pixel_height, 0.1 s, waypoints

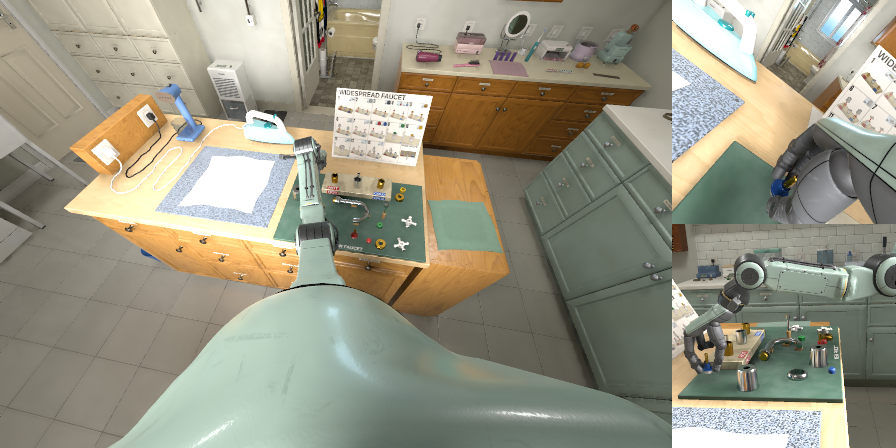R -96 714 750, 0 100 0, 19 0 98, 19, tips 20 36 149, 31 75 150, 8 74 150, -14 49 74. Camera 762, 0 83 56, 100 0 0

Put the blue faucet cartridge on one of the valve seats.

R318168083500500500485t501505499i499497499m500497499r500500497
